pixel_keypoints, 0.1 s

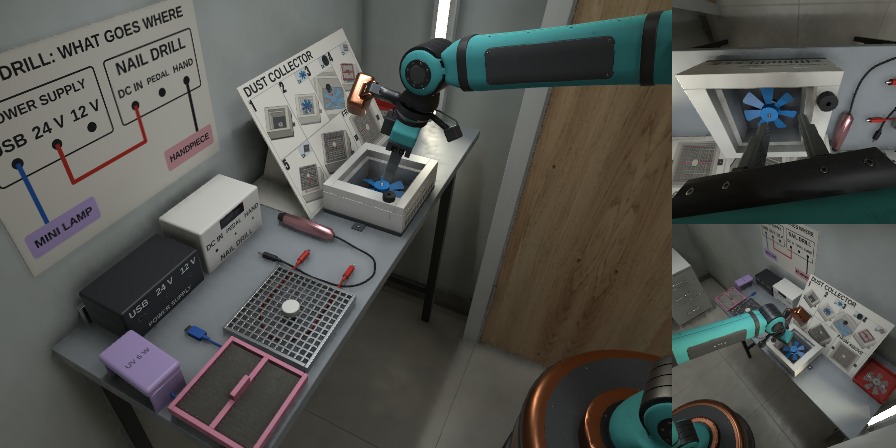R 113 -114 961, -22 68 70, -29 64 -71, 40. Camera 621, -1 -78 -63

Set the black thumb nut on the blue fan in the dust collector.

R571339491554404489554431487
